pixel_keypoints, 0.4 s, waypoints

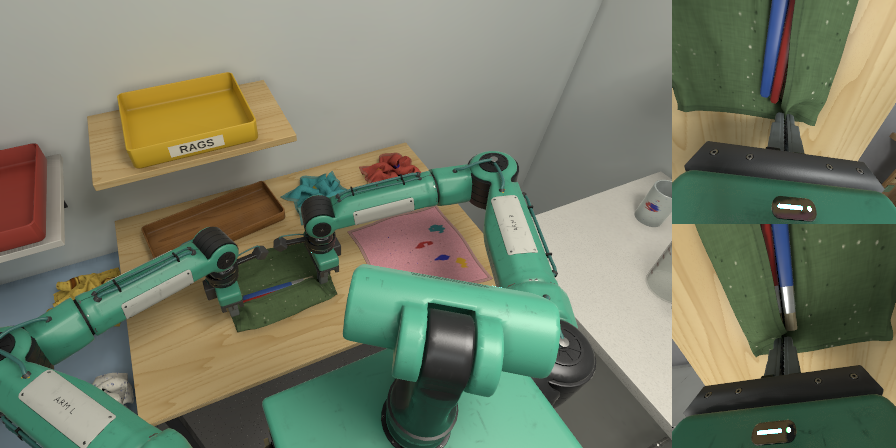R -34 131 1090, 1 70 71, -38 -65 65, 3. L -237 197 1024, 1 71 71, 38 65 -65, 3. Base. Camera 921, 1 -67 -74

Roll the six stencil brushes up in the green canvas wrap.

R484528490488582489484569494 L387575491398631491395616495 B500500500
